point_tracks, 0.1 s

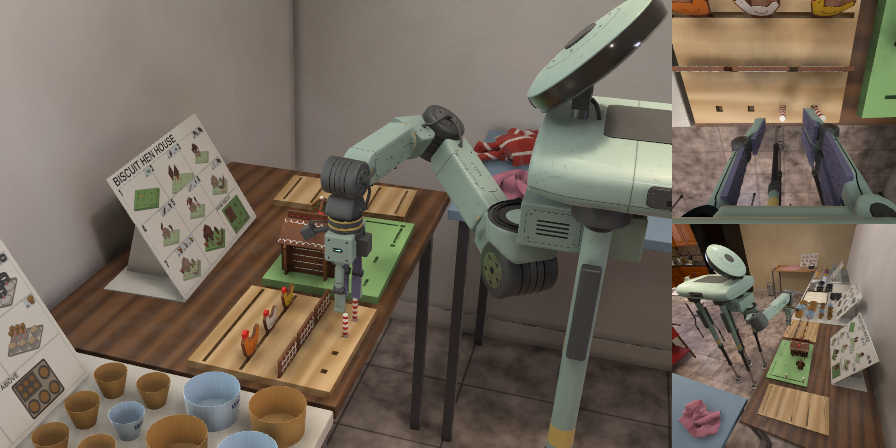R 17 136 1559, 0 89 45, 34 -43 84, 46. Base. Camera 926, 1 -89 -45
0: (344.3, 239.0, 1.505)
1: (338.3, 303.9, 1.531)
2: (349.8, 286.2, 1.587)
base: (0.000, 0.000, 0.000)

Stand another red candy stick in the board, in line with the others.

0: (344.5, 244.3, 1.508)
1: (338.3, 309.0, 1.533)
2: (349.7, 291.5, 1.589)
